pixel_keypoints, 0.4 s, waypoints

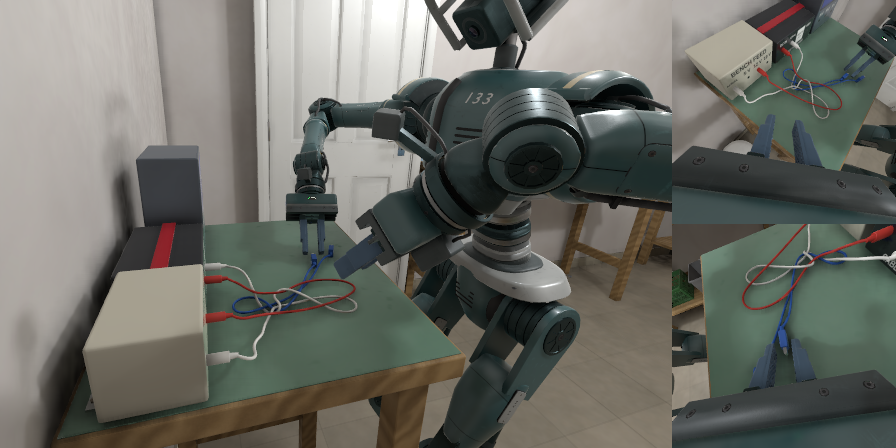R -48 51 775, 7 90 -42, -99 0 -16, 22. L 23 41 408, -57 49 67, 67 -20 71, 26. Base. Camera 1238, 5 -94 -33

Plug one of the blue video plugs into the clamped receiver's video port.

R474467502486541502466542502 L599470504 B500500500
